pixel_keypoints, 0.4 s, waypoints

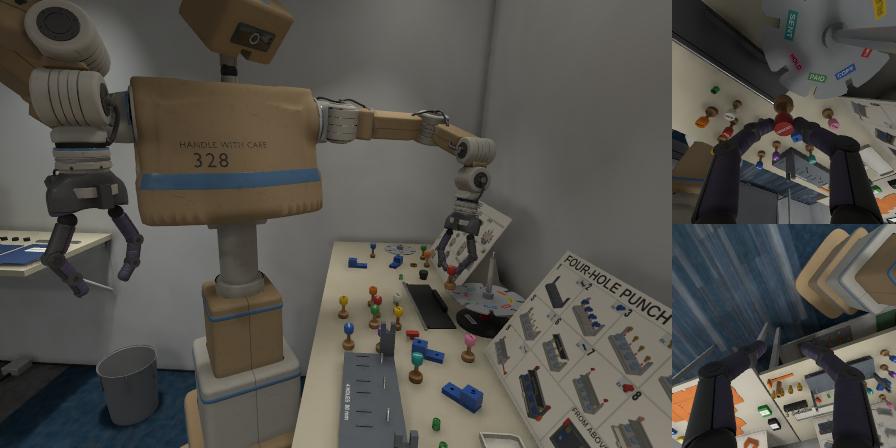R -323 75 489, -1 97 25, 47 -21 85, 40, tips 0 -29 146, 0 28 147. L 308 115 932, -18 98 12, 66 21 -72, 18, tips 0 18 146, 0 -17 146. Base. Camera 1291, 1 -97 -26

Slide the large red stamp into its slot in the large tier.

R254451500242591496290567504i500500500 L664504426665578430655576406t500487495i500520492 B500500500
